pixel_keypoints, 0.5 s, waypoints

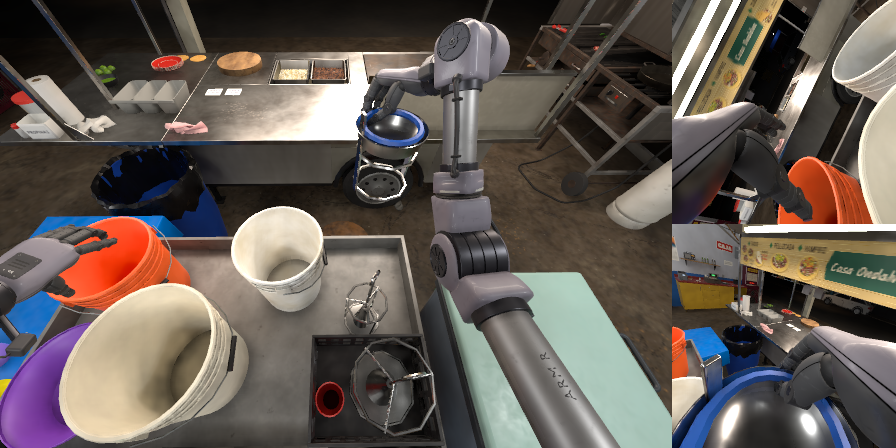R 75 -235 552, -45 57 68, -50 -80 34, 0, tips 15 41 122, 21 55 125, 5 54 125, -11 50 121, -29 50 110. L -500 82 497, -27 17 95, -38 88 -27, 96, tips 15 12 123, 26 -105 124, 5 -106 125, -16 -106 122, -40 -102 103. Base. Head -11 54. Camera 893, 0 -58 -81

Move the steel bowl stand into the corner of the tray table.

R566259498535345498530337498t505527487i498480491m500490494r501492496l500500500 L201558500 B519464519
